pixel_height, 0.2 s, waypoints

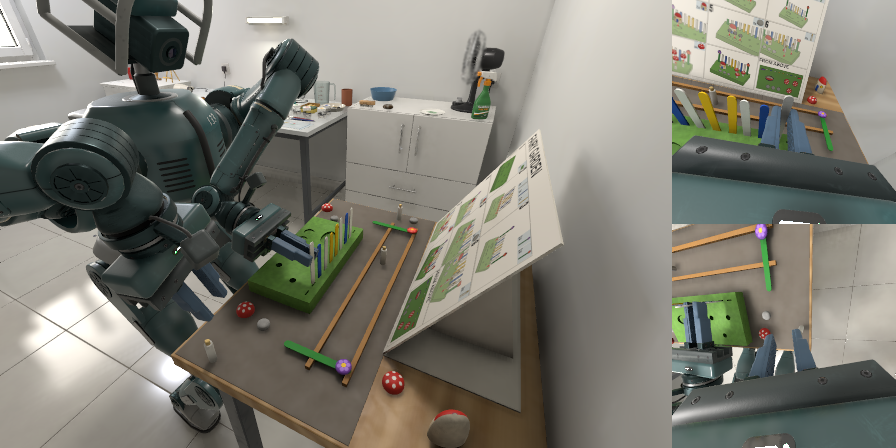R -161 299 285, 20 96 18, -28 24 -93, 24. L -47 338 427, 87 26 -42, -43 0 -90, 11. Base. Camera 432, 0 54 84, 100 0 0

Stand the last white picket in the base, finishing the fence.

R208300132 L307256091500500500489
